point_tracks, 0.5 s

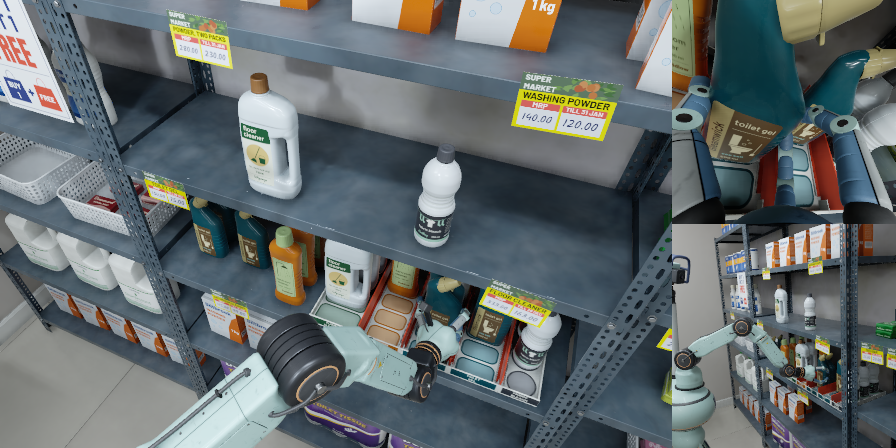R 282 221 1153, 55 -36 76, 83 38 -42, 74, tips 0 -89 143, 17 14 147, -20 15 147. Base. Camera 1071, 0 -72 -69
0: (433.7, 343.3, 1.062)
1: (435.5, 306.7, 1.172)
2: (472.2, 325.0, 1.133)
3: (0.000, -0.089, 0.143)
4: (0.017, 0.014, 0.147)
5: (-0.020, 0.015, 0.147)
base: (0.000, 0.000, 0.000)

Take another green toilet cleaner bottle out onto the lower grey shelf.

0: (431.6, 345.3, 1.041)
1: (436.6, 308.9, 1.147)
2: (468.1, 324.6, 1.114)
3: (0.000, -0.055, 0.153)
4: (0.013, -0.005, 0.140)
5: (-0.009, -0.008, 0.138)
